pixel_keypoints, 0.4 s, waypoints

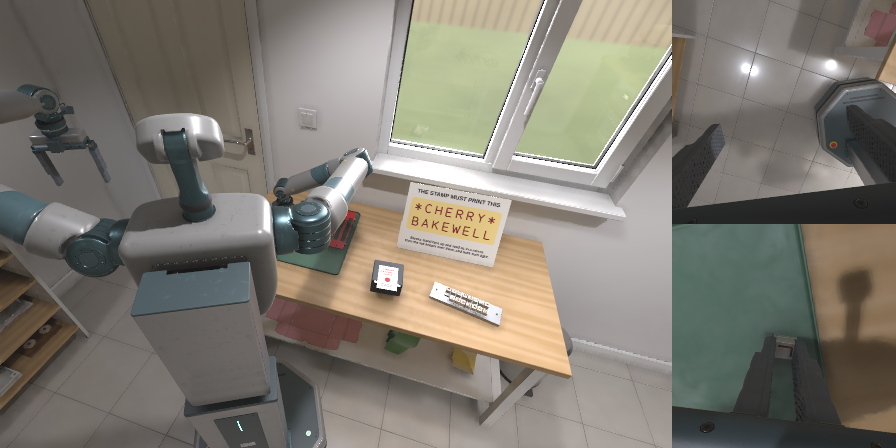R -220 48 1537, -4 74 68, -80 -42 42, 18. L -810 -143 1080, -4 74 67, 98 -9 16, 128. Base. Camera 1112, 4 -74 -67

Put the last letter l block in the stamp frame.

R452476479455508482452506478 L229382500273430500223435500 B500500500
